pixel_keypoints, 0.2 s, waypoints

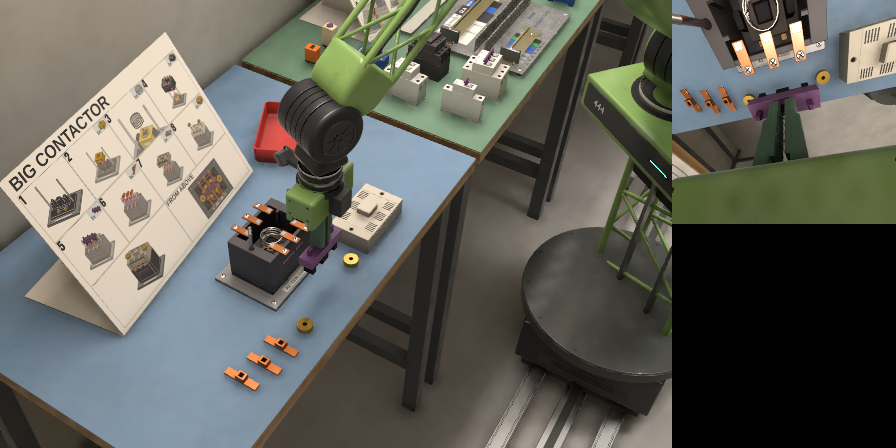R -24 31 1255, -1 70 71, 53 -60 60, 5. Base. Camera 1024, 1 -70 -71

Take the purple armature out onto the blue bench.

R489479523486566523493554520 B500500500
